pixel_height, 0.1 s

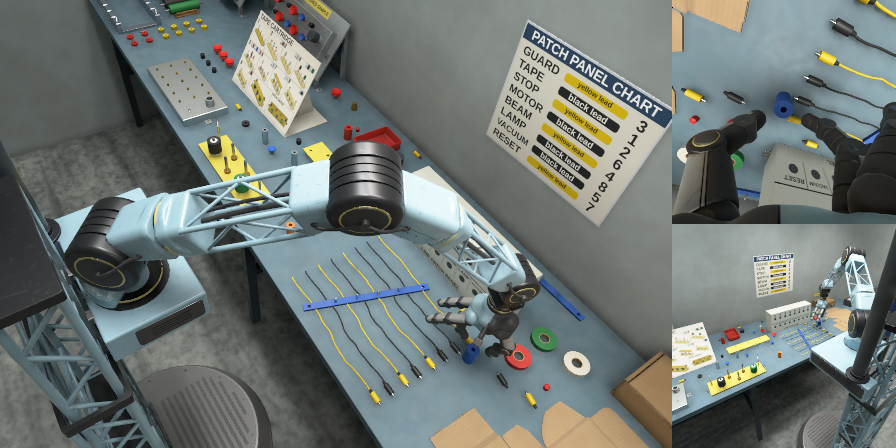R 424 1131 605, 0 100 1, -79 -1 62, 48, tips 0 -37 176, 30 124 157, 0 35 178, -30 125 156. Base. Camera 1228, 5 76 65, 100 -6 0

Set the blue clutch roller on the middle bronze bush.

R476342090499500500499t500500500i500500500m500500500r500500499 B500500500
